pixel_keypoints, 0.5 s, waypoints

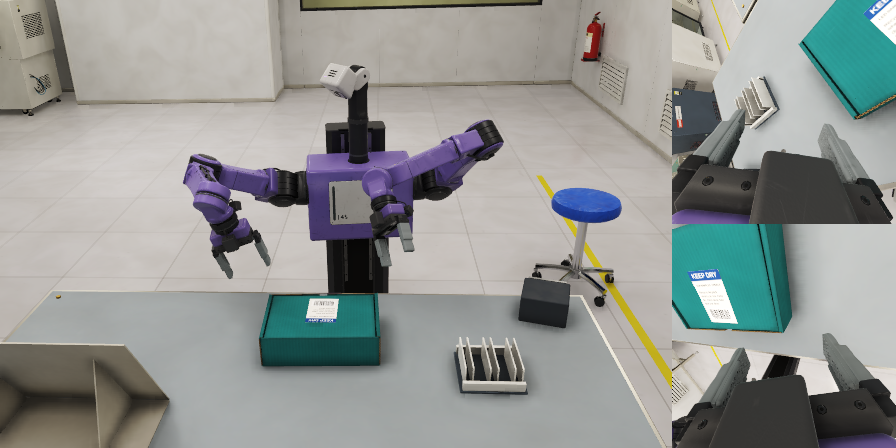R -224 107 1563, 34 80 49, -94 32 13, 94. L 155 78 1563, 20 91 -35, -47 40 79, 94. Base. Camera 1744, -3 -91 -42

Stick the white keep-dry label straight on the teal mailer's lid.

done
